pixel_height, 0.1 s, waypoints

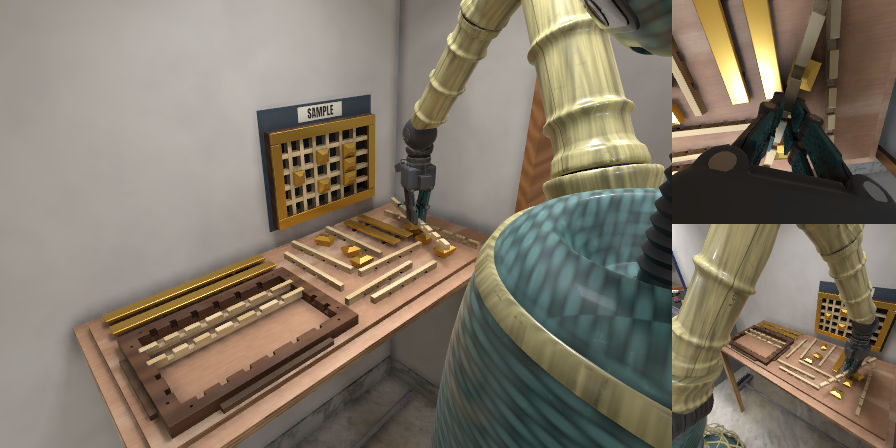R 210 444 1036, 1 100 1, 96 -1 27, 11. Camera 533, -1 41 91, 100 3 0

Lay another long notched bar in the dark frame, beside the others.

R391229089500525501489
